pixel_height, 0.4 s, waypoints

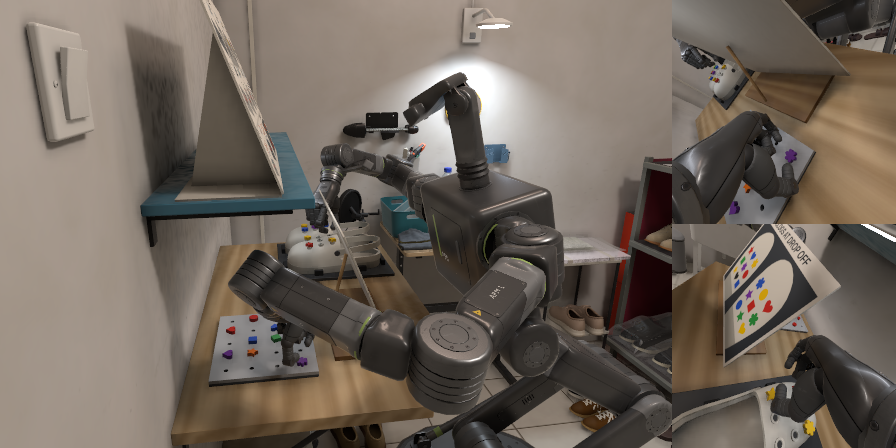R -22 389 1194, 6 99 -11, -46 -7 -89, 14, tips 17 26 107, 17 67 108, 7 43 74, -10 40 66, -22 39 60. L -68 485 765, 1 100 2, -37 2 -93, 22, tips 16 -21 106, 17 -73 107, 7 -43 74, -10 -40 66, -21 -39 59. Base. Camera 514, 0 29 96, 100 1 0

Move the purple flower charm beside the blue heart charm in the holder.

R328232126500500500501t500500501i500499500m500500500r500500500l501500500 L300365006500500500491t501495500i501508500m500500499r500500500l500500500 B500500499
